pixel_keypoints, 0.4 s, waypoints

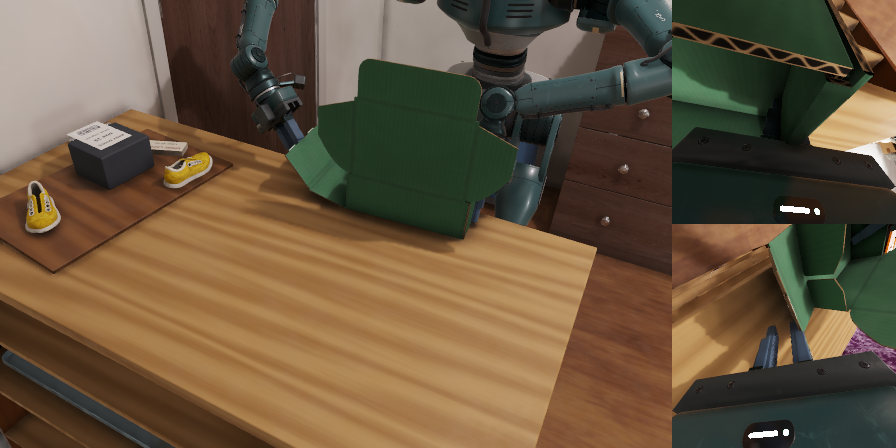R -76 -153 1204, 50 87 1, 57 -32 -76, 18. L 253 -18 1091, -19 95 24, 91 26 -32, 9. Base. Camera 653, 1 -80 -59

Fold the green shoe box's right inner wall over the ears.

R464288458467381479495366458 L649401507638496505627491503 B500500500
